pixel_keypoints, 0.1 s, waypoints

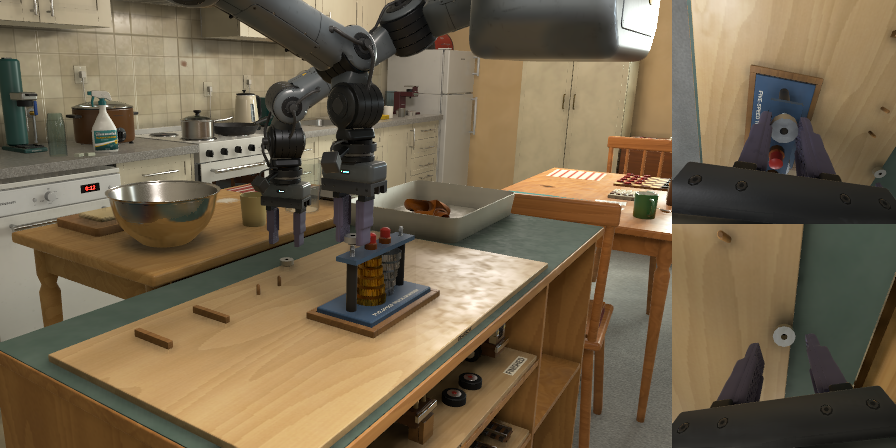R -106 31 1303, -1 97 25, -94 -10 33, 48. L 28 18 996, -1 97 25, -82 -15 56, 29. Base. Camera 425, 1 -97 -25

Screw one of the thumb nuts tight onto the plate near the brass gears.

R449438500464523500435518500 L517417503507523499525528506 B500500500
